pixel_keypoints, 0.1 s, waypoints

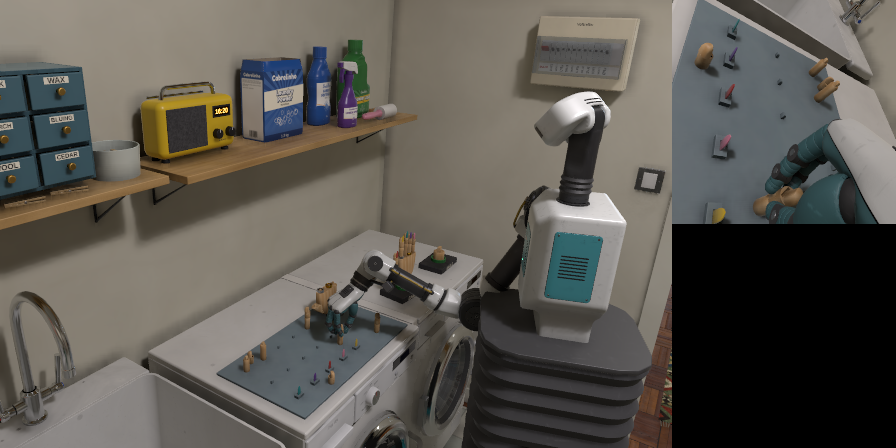R 18 312 1602, -6 93 36, -87 13 -48, 7, tips 14 36 124, 24 54 125, 6 62 125, -10 43 56, -22 42 51. Base. Camera 1761, 3 -94 -35

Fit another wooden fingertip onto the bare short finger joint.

R507603500507656499502659502t500503499i500498499m500497499r500500500l500500500 B499500500
